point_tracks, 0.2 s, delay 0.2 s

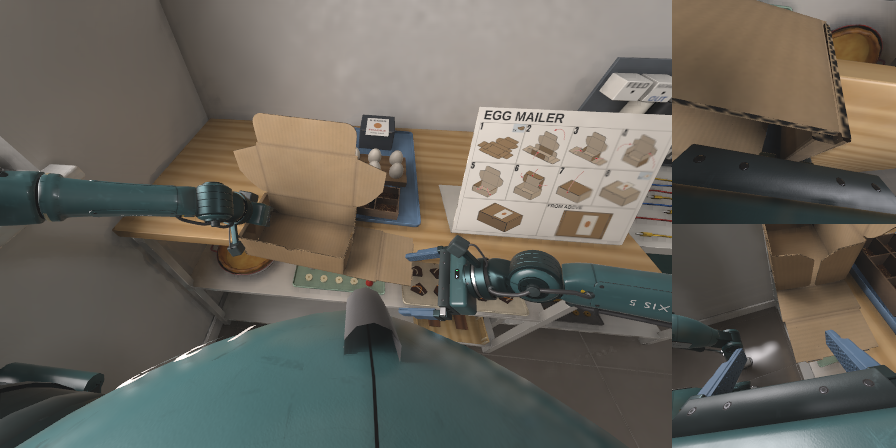R 153 123 511, -68 22 70, 26 -82 51, 110. L -194 -18 650, 13 10 99, -97 -18 15, 9. Base. Head 6 50. Camera 1355, 0 -64 -77
0: (470.0, 278.3, 0.427)
1: (405.1, 313.3, 0.478)
2: (411.7, 254.3, 0.544)
10: (238.6, 209.3, 0.532)
11: (257.0, 215.2, 0.652)
12: (267.1, 217.1, 0.648)
base: (0.000, 0.000, 0.000)
head: (0.103, 0.874)

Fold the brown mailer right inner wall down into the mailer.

0: (479.3, 318.6, 0.436)
1: (411.2, 345.9, 0.481)
2: (417.7, 283.2, 0.546)
10: (239.3, 211.5, 0.537)
11: (259.1, 217.3, 0.657)
12: (266.0, 218.6, 0.654)
base: (0.000, 0.000, -0.001)
